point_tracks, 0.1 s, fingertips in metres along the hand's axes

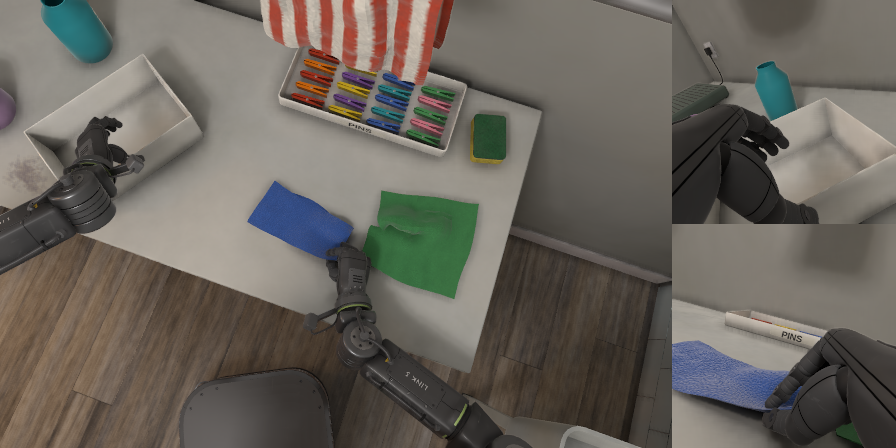R -8 49 965, -39 -36 85, 34 -91 -23, 0, tips 11 22 104, 16 31 101, 5 38 53, -9 36 47, -18 35 43. L -366 -143 882, 23 -15 96, 60 80 -2, 59, tips 12 -4 104, 18 -75 105, 3 -77 105, -11 -77 102, -23 -77 91. Camera 970, 1 -24 -97
0: (357.4, 276.8, 0.863)
1: (329.1, 253.5, 0.967)
2: (332.7, 244.1, 0.963)
3 thumb: (0.011, 0.022, 0.104)
4 index: (0.016, 0.031, 0.101)
5 middle: (0.005, 0.038, 0.053)
6 ring: (-0.009, 0.036, 0.047)
7 little: (-0.018, 0.035, 0.043)
10: (76.1, 141.2, 0.767)
11: (139.3, 159.5, 0.881)
12: (112.5, 123.3, 0.883)
13 thumb: (0.012, -0.004, 0.104)
14 index: (0.018, -0.075, 0.105)
15 middle: (0.003, -0.077, 0.105)
16 ring: (-0.011, -0.077, 0.102)
17 little: (-0.023, -0.077, 0.091)

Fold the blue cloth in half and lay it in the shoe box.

0: (357.5, 276.8, 0.863)
1: (329.2, 253.5, 0.967)
2: (332.7, 244.1, 0.963)
3 thumb: (0.014, 0.039, 0.099)
4 index: (0.018, 0.022, 0.096)
10: (80.8, 145.4, 0.781)
11: (141.5, 161.6, 0.895)
12: (117.0, 128.4, 0.897)
13 thumb: (0.012, -0.008, 0.104)
14 index: (0.018, -0.073, 0.105)
15 middle: (0.003, -0.074, 0.105)
16 ring: (-0.011, -0.073, 0.102)
17 little: (-0.023, -0.075, 0.092)
